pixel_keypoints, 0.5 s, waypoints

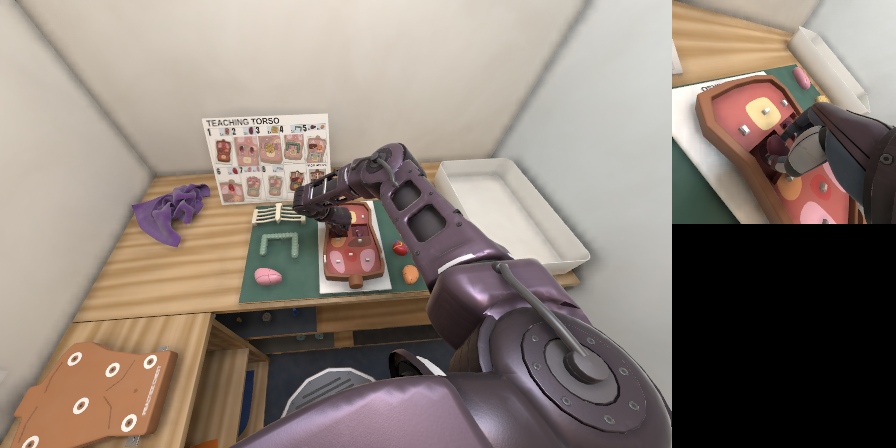R 10 9 768, -1 59 81, 94 -27 20, 12, tips 13 22 104, 13 55 105, 6 37 59, -8 35 52, -18 34 47. Base. Camera 676, 0 -61 -79

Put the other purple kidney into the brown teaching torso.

R503471515500507515505505512t500504499i501496499m500500501r500500500l500500500 B500500500
